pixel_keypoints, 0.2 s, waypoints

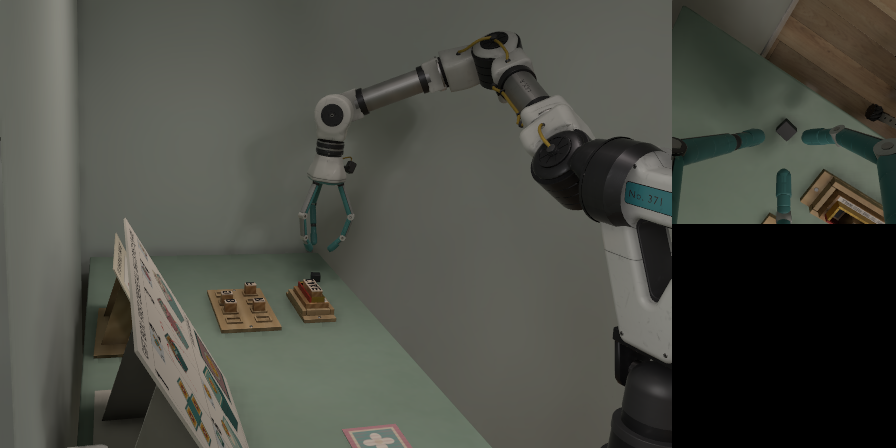R -39 46 1544, -12 96 26, 35 29 -89, 42, tips 0 -28 199, 23 13 199, -23 13 199. Base. Camera 1331, 8 -96 -26

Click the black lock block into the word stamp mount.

R500459503475526496489542506t500504499i496498499m505497499 B500500500
